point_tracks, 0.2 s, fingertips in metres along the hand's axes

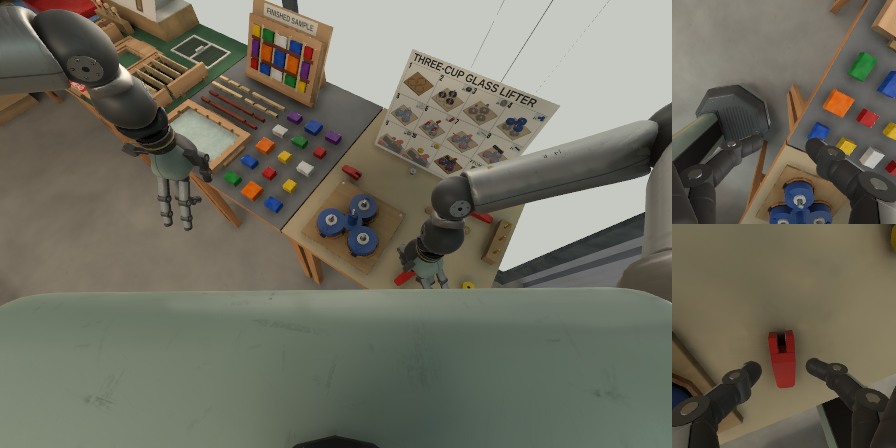R 207 125 687, 3 45 89, 56 73 -39, 40, tips 0 -30 145, 23 103 129, 0 28 147, -23 102 129. L -314 -85 590, 0 42 91, 21 -89 41, 39, tips 0 29 145, 23 -102 129, 0 -27 146, -23 -102 129. Base. Camera 721, 0 -42 -91
0: (423.9, 253.9, 0.580)
1: (403.9, 260.4, 0.699)
2: (419.0, 278.2, 0.676)
3 thumb: (0.000, -0.030, 0.145)
4 index: (0.023, 0.103, 0.129)
5 middle: (0.000, 0.028, 0.147)
6 ring: (-0.023, 0.102, 0.129)
10: (169.6, 151.5, 0.481)
11: (205.6, 176.2, 0.602)
12: (194.7, 197.1, 0.578)
13 thumb: (0.000, 0.029, 0.145)
14 index: (0.023, -0.102, 0.129)
15 middle: (0.000, -0.027, 0.146)
16 ring: (-0.023, -0.102, 0.129)
base: (0.000, 0.000, 0.000)

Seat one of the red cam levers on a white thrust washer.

0: (421.9, 256.0, 0.590)
1: (402.5, 262.1, 0.708)
2: (417.3, 279.7, 0.685)
5 middle: (0.000, 0.028, 0.146)
6 ring: (-0.023, 0.103, 0.129)
10: (169.6, 151.5, 0.481)
11: (205.7, 176.1, 0.602)
12: (194.7, 197.1, 0.578)
13 thumb: (0.000, 0.030, 0.145)
14 index: (0.023, -0.102, 0.130)
15 middle: (0.000, -0.028, 0.146)
